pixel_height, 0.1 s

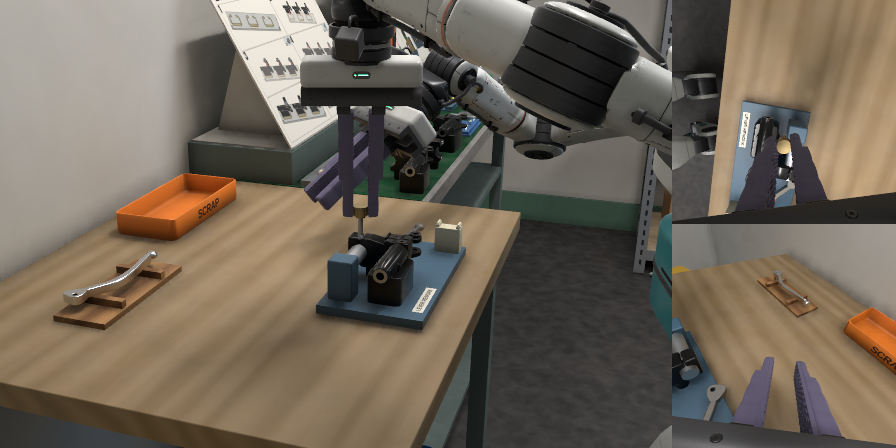R -21 372 1118, -71 59 -38, -47 0 88, 26. L 27 319 923, 0 100 0, -100 0 2, 16. Base. Camera 455, 0 35 94, 100 0 0

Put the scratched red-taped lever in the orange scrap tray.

R353199083501502499500 L360203136500500500492
